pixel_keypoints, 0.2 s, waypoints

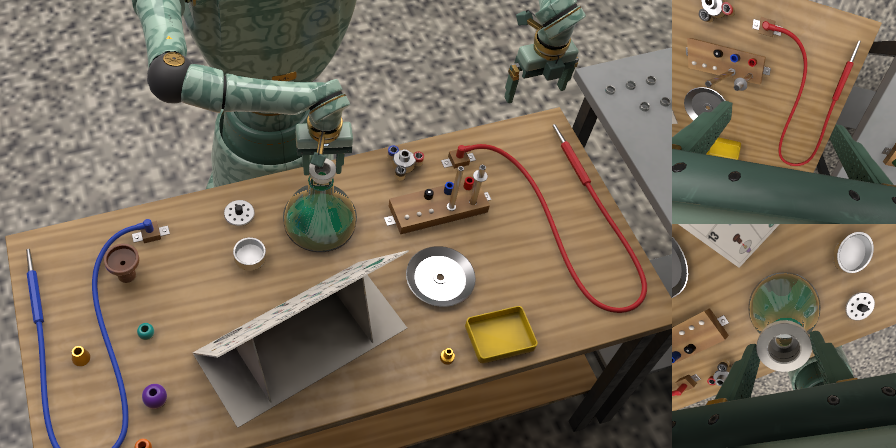R -28 -118 1851, -4 55 83, -99 5 -9, 57. L 415 -278 1831, -3 55 84, 95 -24 19, 110. Base. Camera 1719, 3 -55 -84

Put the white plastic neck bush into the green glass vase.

R489365505503419504472421505 L711238500 B500500500
